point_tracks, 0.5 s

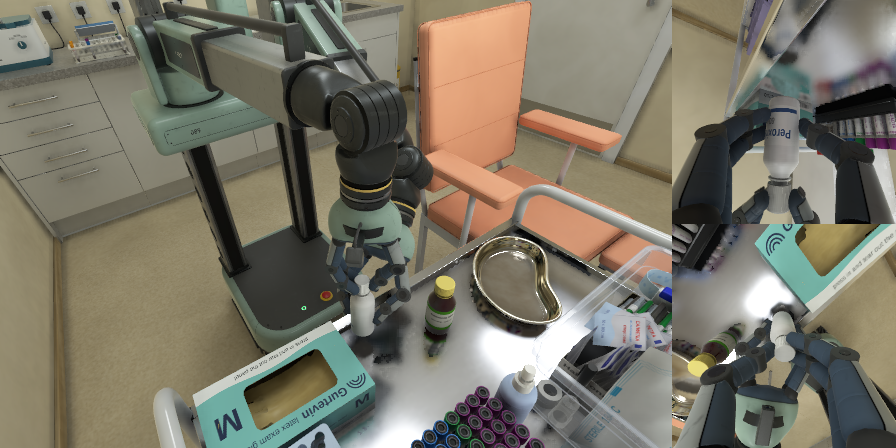R 38 82 507, 3 78 63, -99 -8 14, 11, tips 0 -16 145, 12 10 146, -12 13 146. L 46 136 554, -32 93 -15, 88 24 -40, 28, tips 0 22 145, 12 -21 146, -12 -23 146. Camera 1312, -6 -77 -63
0: (363.7, 214.3, 0.432)
1: (372.4, 281.4, 0.505)
2: (350.8, 279.2, 0.509)
3: (0.000, -0.016, 0.145)
4: (0.012, 0.010, 0.146)
5: (-0.012, 0.013, 0.146)
10: (387.3, 237.6, 0.572)
11: (378.3, 314.6, 0.545)
12: (350.5, 304.3, 0.564)
13: (0.000, 0.022, 0.145)
14: (0.012, -0.021, 0.146)
15: (-0.012, -0.023, 0.146)

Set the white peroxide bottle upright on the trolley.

0: (367.1, 198.4, 0.419)
1: (385.1, 270.3, 0.491)
2: (343.9, 266.9, 0.498)
3: (0.000, -0.032, 0.145)
4: (0.012, 0.030, 0.146)
5: (-0.012, 0.031, 0.147)
10: (387.5, 237.7, 0.572)
11: (374.1, 313.1, 0.547)
12: (354.8, 305.9, 0.561)
13: (0.000, -0.004, 0.134)
14: (0.012, -0.002, 0.138)
15: (-0.012, 0.000, 0.137)
